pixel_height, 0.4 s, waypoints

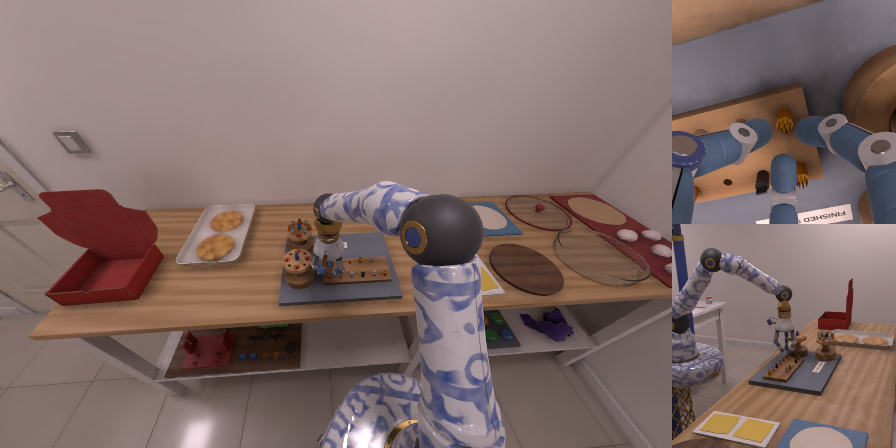R -22 604 463, -1 100 1, -75 -1 66, 19, tips 0 -18 147, 16 9 147, -15 8 147. Base. Camera 686, 0 66 75, 100 0 0

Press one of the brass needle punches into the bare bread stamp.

R329273055500500500492t500505500i495498500m504498500 B500500500
